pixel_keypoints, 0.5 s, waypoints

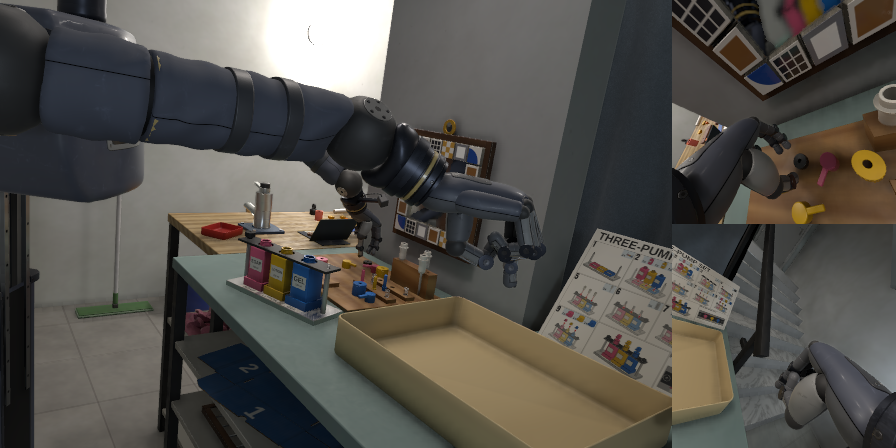R 184 57 579, 31 93 20, 95 -30 -12, 0, tips 21 44 80, 18 47 124, 6 44 75, -10 40 66, -22 39 60. L 85 76 1535, -12 97 22, -61 10 -78, 36, tips 15 -21 124, 24 -72 125, 6 -72 125, -10 -40 66, -21 -39 59. Base. Camera 456, 12 -97 -22

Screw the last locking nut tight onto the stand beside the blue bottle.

R642420500t500500500i500501501m500500500r500500500l500499500 L537484498526547500535544496t500501500i500500500m500500500r500500500l500500500 B500500500
